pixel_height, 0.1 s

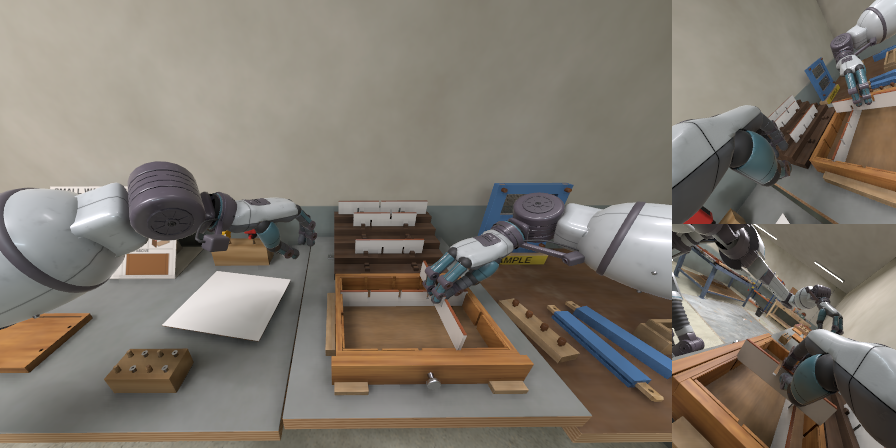R 246 365 384, -39 92 -6, -89 -39 -23, 0, tips 27 71 143, 31 90 156, 5 84 155. L -89 273 422, 25 93 28, -62 37 -69, 20, tips 22 -53 152, 30 -96 155, 6 -90 155. Camera 448, 0 44 90, 100 0 0

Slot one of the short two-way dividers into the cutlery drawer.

R445295078497500500500t500511493i500491499m500491497 L294249175500500500499t501500500i500500500m500500500
